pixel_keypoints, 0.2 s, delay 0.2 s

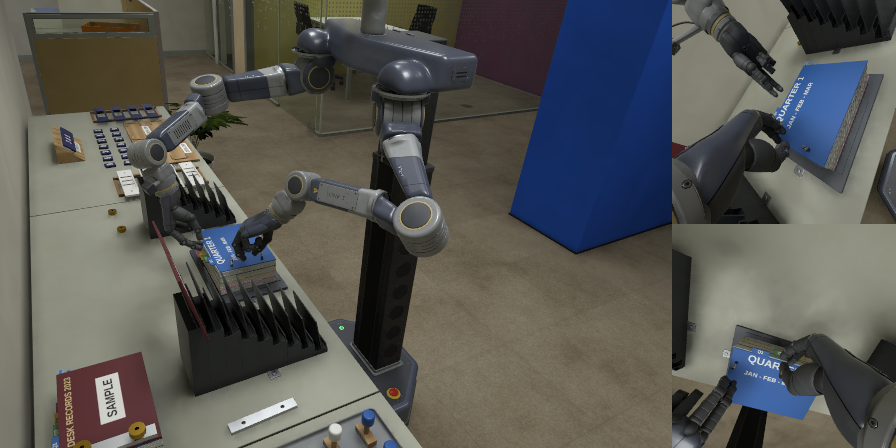R -335 23 1242, 82 45 36, -56 77 31, 10, tips 20 61 114, 23 86 128, 3 85 128, -10 38 58, -21 38 54. L -194 75 1217, -6 87 49, 99 11 -8, 13, tips 19 -57 117, 20 -89 125, 3 -80 127, -10 -38 59, -21 -37 55. Base. Camera 795, 6 -87 -49

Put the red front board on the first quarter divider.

R319443481363482485353497483t499497503i500499499m501501499r500500500l501500500 L416449450422517456411515454t500500500i500500500r500500500l501500500 B500500500
